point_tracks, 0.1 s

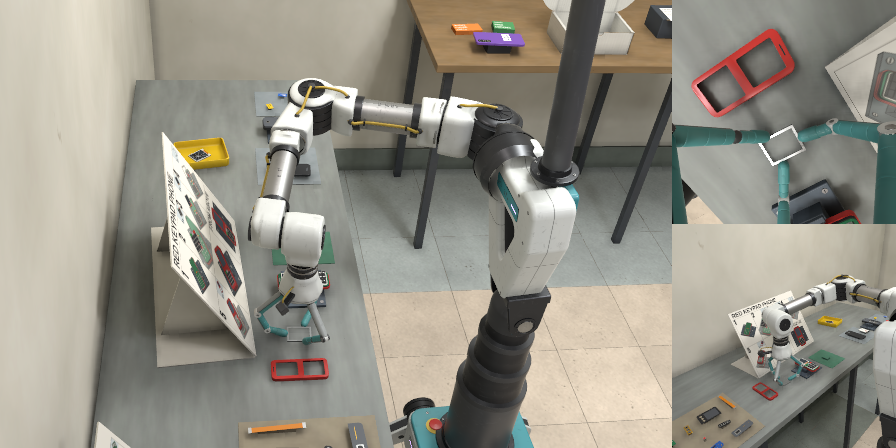R -80 243 1709, -7 77 64, -58 -55 60, 41, tips 0 -27 167, 23 13 168, -24 13 168. Camera 1266, 7 -76 -64
0: (299.1, 299.4, 1.633)
1: (304.7, 350.0, 1.691)
2: (288.4, 331.2, 1.728)
3: (0.000, -0.027, 0.167)
4: (0.023, 0.013, 0.168)
5: (-0.024, 0.013, 0.168)

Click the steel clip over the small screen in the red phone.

0: (298.6, 299.7, 1.636)
1: (301.9, 347.4, 1.700)
2: (289.9, 333.4, 1.726)
3: (0.000, -0.024, 0.166)
4: (0.018, 0.011, 0.166)
5: (-0.019, 0.010, 0.165)
